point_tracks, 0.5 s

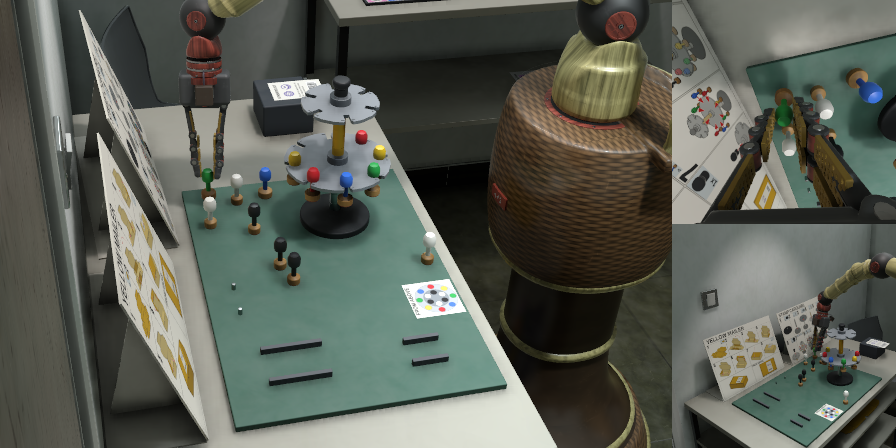R -241 -109 1899, -2 93 37, 100 -2 9, 22. Base. Camera 1146, 4 -80 -60
0: (204.3, 102.4, 1.855)
1: (195.1, 164.9, 1.897)
2: (217.7, 164.6, 1.901)
base: (0.000, 0.000, 0.000)

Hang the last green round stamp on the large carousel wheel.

0: (229.6, 60.9, 1.826)
1: (227.2, 126.5, 1.866)
2: (246.6, 122.8, 1.879)
